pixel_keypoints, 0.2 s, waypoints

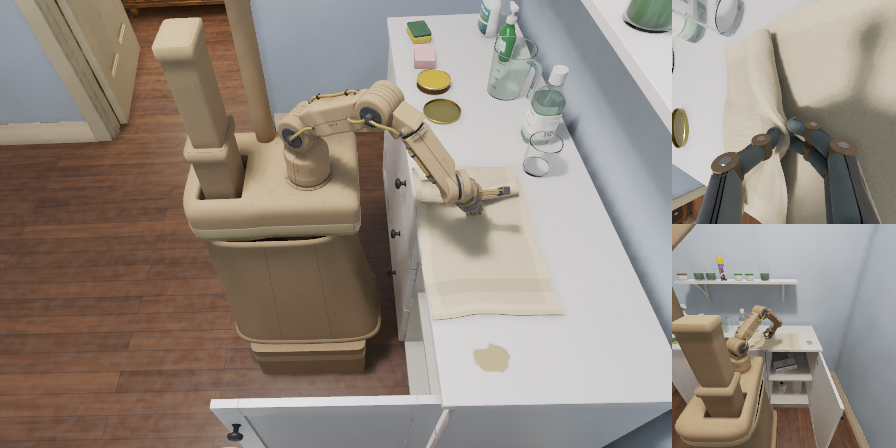R 333 -59 1104, 44 6 89, 6 99 -10, 2, tips 0 -8 121, 10 9 122, -10 8 122. Camera 1749, -4 -61 -79

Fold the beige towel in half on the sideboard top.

R627453500636457500637467500t500509496i500493498m500495498
